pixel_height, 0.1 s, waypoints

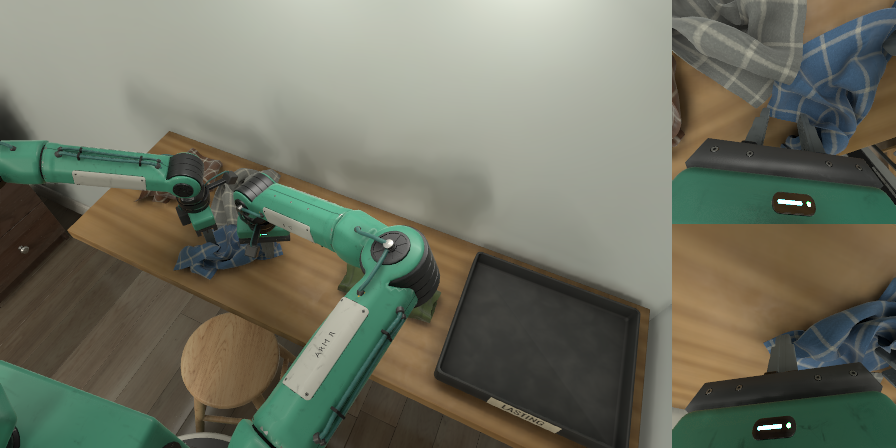R -155 913 595, 1 100 1, -100 1 -7, 0. L -305 905 641, 1 100 0, 44 0 -90, 42. Base. Camera 927, 0 80 60, 100 0 0

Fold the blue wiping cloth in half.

R269252012500500500501 L208235016500505500500 B499501500
